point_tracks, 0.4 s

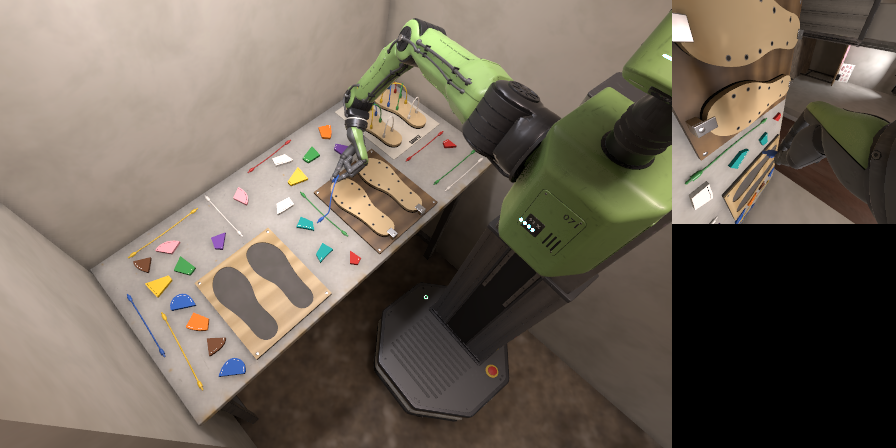R 8 -140 1206, -69 72 9, 71 69 -9, 0, tips 15 39 125, 16 54 126, 7 44 68, -10 41 60. Base. Camera 1105, 1 -49 -87
0: (366.7, 143.9, 1.195)
1: (335.3, 172.1, 1.207)
2: (340.2, 176.9, 1.205)
3: (0.015, 0.039, 0.125)
4: (0.016, 0.054, 0.126)
5: (0.007, 0.044, 0.068)
6: (-0.010, 0.041, 0.060)
base: (0.000, 0.000, 0.000)

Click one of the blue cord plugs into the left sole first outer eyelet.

0: (367.2, 148.7, 1.196)
1: (335.0, 175.1, 1.225)
2: (339.1, 179.9, 1.218)
3: (0.016, 0.049, 0.123)
4: (0.017, 0.047, 0.124)
5: (0.007, 0.044, 0.067)
